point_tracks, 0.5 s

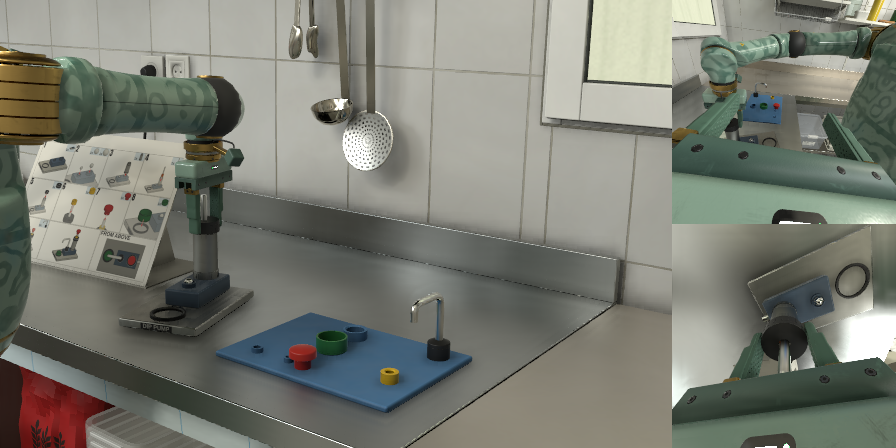R -238 -1 1646, 0 97 24, -48 21 -85, 53. L -495 -194 1589, 79 22 -57, -61 30 -74, 110. Base. Camera 546, 1 -97 -24
0: (202.6, 157.6, 1.617)
1: (216.5, 218.6, 1.677)
2: (192.3, 226.8, 1.615)
10: (13.7, 103.0, 1.657)
11: (22.2, 120.7, 1.541)
12: (84.0, 105.5, 1.637)
base: (0.000, 0.000, 0.000)

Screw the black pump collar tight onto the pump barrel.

0: (202.0, 157.0, 1.617)
1: (221.5, 221.2, 1.653)
2: (184.6, 222.7, 1.637)
10: (13.0, 102.7, 1.656)
11: (21.6, 120.4, 1.541)
12: (83.3, 105.1, 1.636)
base: (0.000, 0.000, 0.001)
